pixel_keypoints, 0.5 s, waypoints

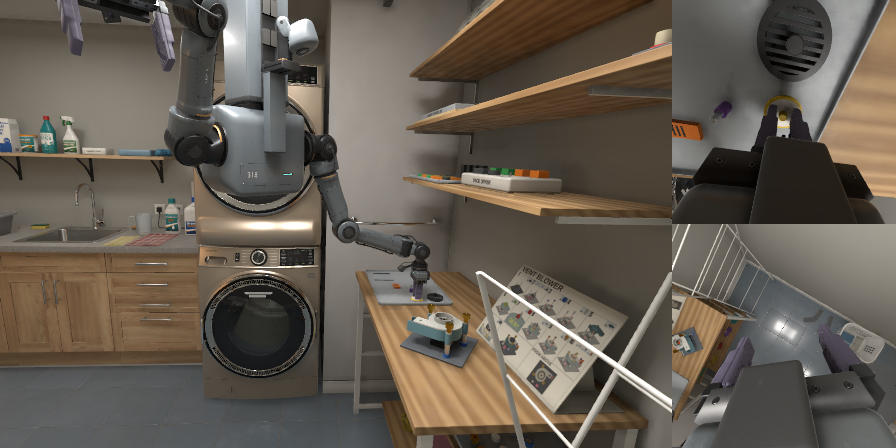R -276 -228 452, 27 95 -13, -72 11 -68, 94. L 366 322 1557, -3 98 19, 6 19 -98, 21. Base. Camera 1515, 3 -98 -19

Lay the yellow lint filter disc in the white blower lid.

L582564499580602505579600492 B500500500
